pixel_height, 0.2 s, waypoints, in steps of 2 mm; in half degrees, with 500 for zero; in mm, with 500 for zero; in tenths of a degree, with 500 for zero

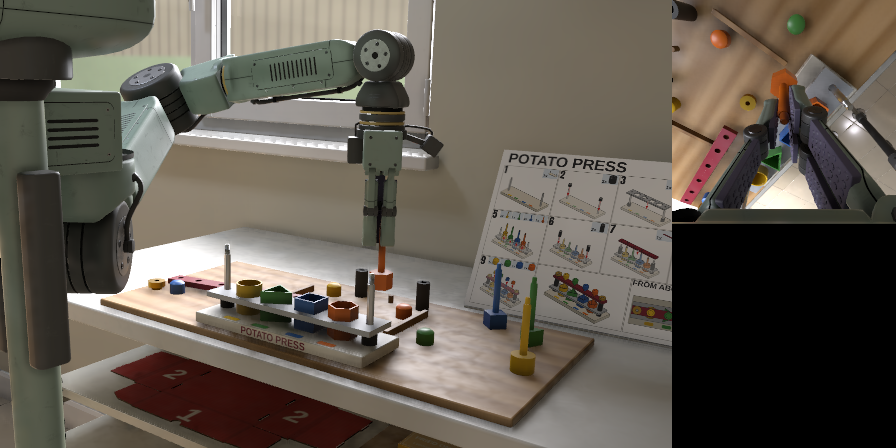R 67 214 1024, 1 100 1, 1 1 -100, 9. Base. Camera 1184, 1 19 98, 100 -3 0

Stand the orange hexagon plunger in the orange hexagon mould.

R354225492499496501497 B500500500
